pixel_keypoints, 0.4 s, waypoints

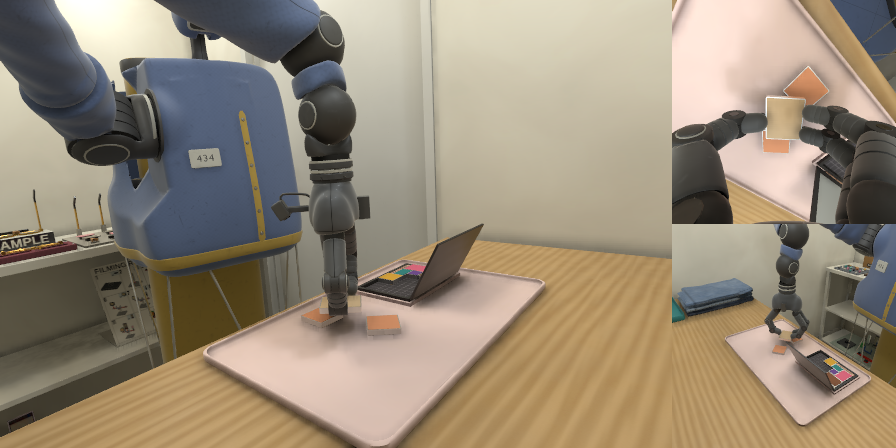R 7 113 579, 7 98 19, 5 -19 98, 39, tips 0 -31 159, 15 30 160, -15 30 160. Camera 260, -7 -98 -18

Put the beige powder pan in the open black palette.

R548472670546582687555570643t500506497i500495498m500495498
